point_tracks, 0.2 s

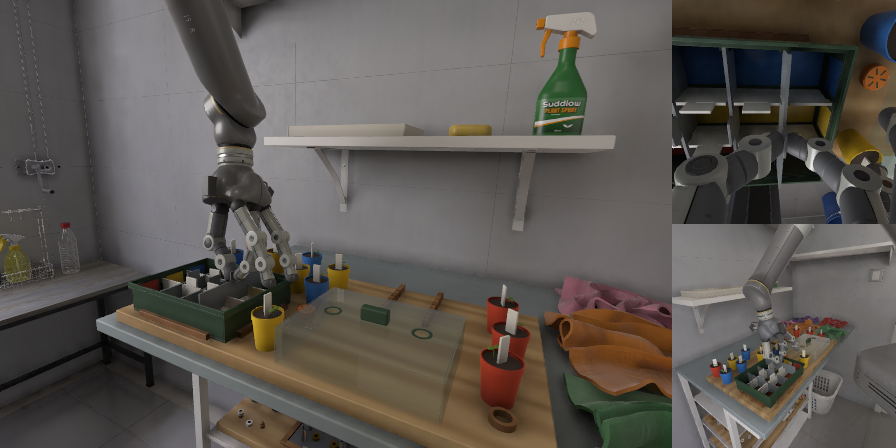R -172 77 579, 0 100 -1, 89 -1 -46, 0, tips 0 -11 175, 30 95 176, 0 10 177, -30 95 176. Base. Camera 294, 3 -98 -19
0: (234.6, 197.9, 0.580)
1: (230.3, 267.4, 0.583)
2: (239.0, 268.1, 0.574)
3: (0.000, -0.011, 0.175)
4: (0.030, 0.095, 0.176)
5: (0.000, 0.010, 0.177)
6: (-0.030, 0.095, 0.176)
base: (0.000, 0.000, 0.000)

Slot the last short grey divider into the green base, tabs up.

0: (235.0, 205.0, 0.582)
1: (230.6, 274.3, 0.585)
2: (239.4, 275.0, 0.576)
3: (0.000, 0.001, 0.170)
5: (0.000, -0.009, 0.168)
